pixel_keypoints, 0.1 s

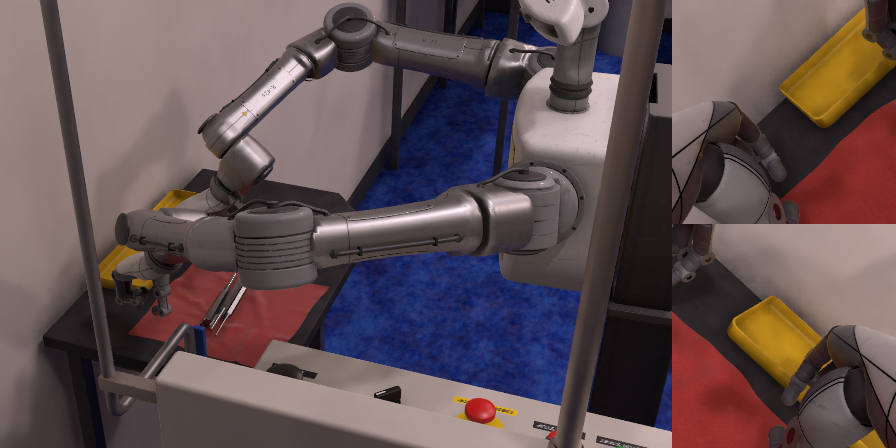R -266 62 1818, -1 84 54, -99 -9 13, 11, tips 17 32 123, 18 70 124, 7 47 80, -11 44 71. L -330 150 1680, -1 84 54, 87 27 -41, 10, tips 17 -32 122, 18 -70 124, 7 -47 80, -11 -43 71. Base. Camera 1067, 1 -84 -54

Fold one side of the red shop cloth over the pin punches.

R355482504368562504352560504t500500500i500500500m500500500r500500500 L304558504318645504305638503t500500500i500500500m500500499r500500499 B500500500
